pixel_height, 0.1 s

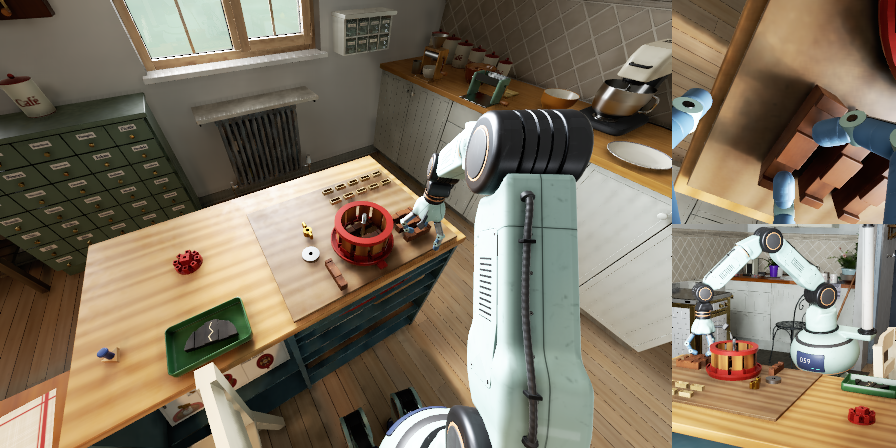R 284 626 543, 0 100 -1, -49 0 87, 73, tips 0 -70 147, 27 16 132, -27 16 133. Base. Camera 664, 0 73 68, 100 0 0

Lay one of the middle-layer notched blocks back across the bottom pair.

R420232035500500500501t500500500i499499501m502499501 B500500500
